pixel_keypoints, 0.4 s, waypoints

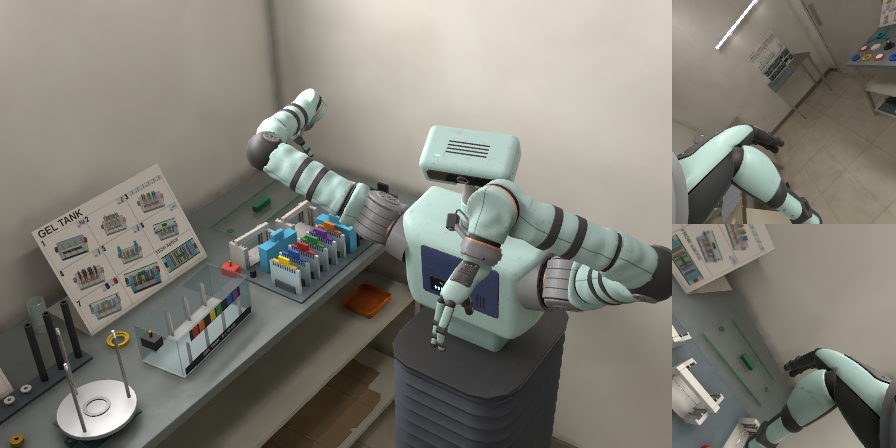R -110 -208 2308, 23 66 71, -79 -30 54, 81, tips 13 -10 103, 18 89 104, 3 90 105. L 188 162 1313, 4 84 54, 60 -45 66, 81, tips 13 10 103, 18 -89 104, 3 -90 105. Base. Camera 2203, -4 -84 -54

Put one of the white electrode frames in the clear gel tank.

R447347502472401503446388501t500508501i500492501m500492500 L618560499631627499599677499 B500500500
